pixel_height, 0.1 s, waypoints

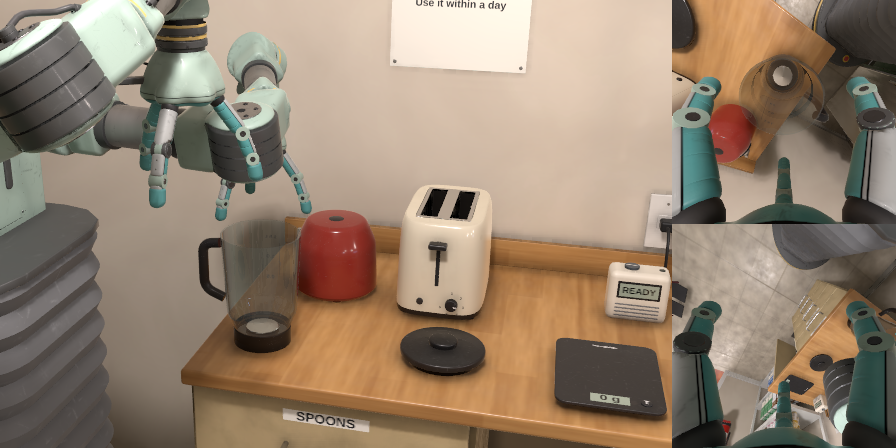R -173 312 996, 0 100 0, 24 0 97, 142, tips 0 -82 147, 71 41 147, -71 41 147. L -125 486 1403, 0 100 0, -69 0 -72, 142, tips 0 82 147, 71 -41 147, -71 -41 147. Camera 753, 0 35 94, 100 -1 0

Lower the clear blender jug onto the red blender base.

R186173441500500500500 L259215238500499500500
